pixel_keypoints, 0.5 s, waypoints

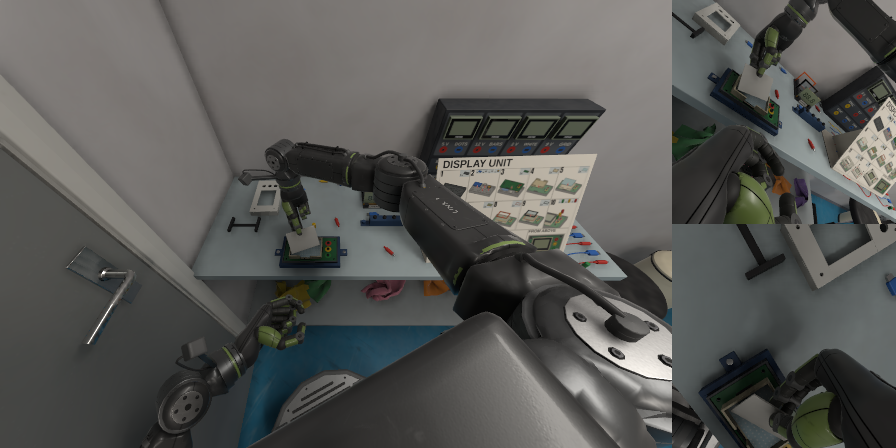R -111 20 674, 29 95 11, -23 -4 97, 0, tips 15 39 124, 24 52 125, 6 53 125, -10 41 59, -21 40 53. L -59 194 467, 97 1 24, 20 56 -80, 10, tips 17 -29 106, 18 -65 108, 6 -43 74, -10 -40 66, -21 -39 60. Base. Head -25 49. Camera 597, 0 -65 -76

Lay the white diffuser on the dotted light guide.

R462453496465515488467514489t500507498i499497499m500497499r500500501l500500501 L408648500471651494470627505t500500500i500500500m500500500r500500500l500500500 B500500500 E501500
